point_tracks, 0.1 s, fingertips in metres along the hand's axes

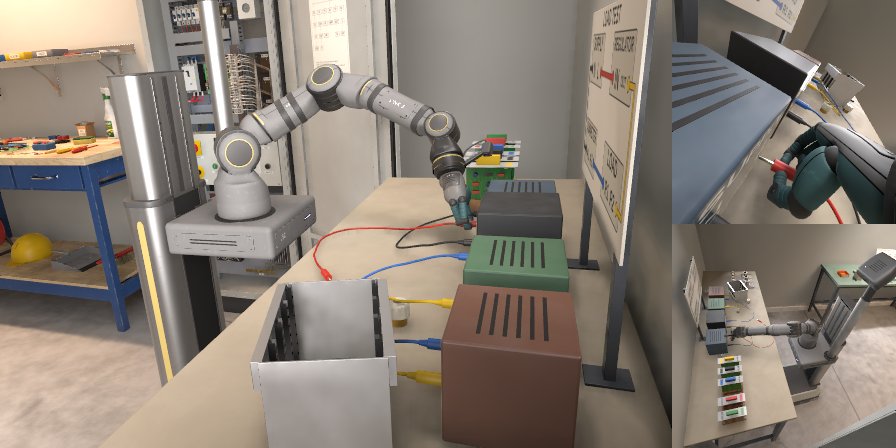R 259 10 993, 36 92 17, -36 31 -88, 2, tips 13 28 90, 16 46 91, 5 38 52. Base. Camera 372, -7 -95 -31
0: (449.1, 169.8, 0.972)
1: (470.1, 226.2, 1.002)
2: (468.6, 229.8, 0.983)
3 thumb: (0.013, 0.028, 0.090)
4 index: (0.016, 0.046, 0.091)
5 middle: (0.005, 0.038, 0.052)
base: (0.000, 0.000, 0.000)

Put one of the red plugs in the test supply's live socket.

0: (440.2, 169.3, 0.978)
1: (461.1, 225.7, 1.007)
2: (459.6, 228.9, 0.989)
3 thumb: (0.019, 0.049, 0.077)
4 index: (0.020, 0.027, 0.076)
